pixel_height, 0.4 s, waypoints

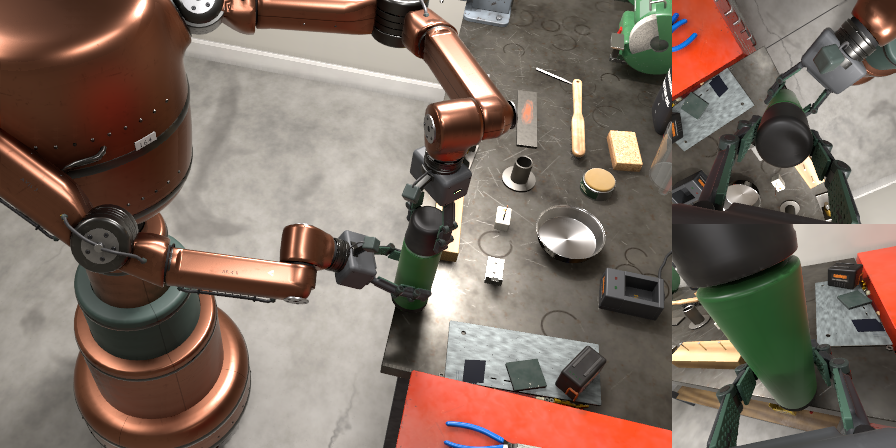R 202 1279 877, 86 50 11, 12 0 -99, 72. L 206 1121 878, -1 100 1, -54 -1 84, 71. Camera 1360, 3 79 62, 100 -3 0

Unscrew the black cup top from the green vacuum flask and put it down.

R417276080500505500492 L428227238499391499491
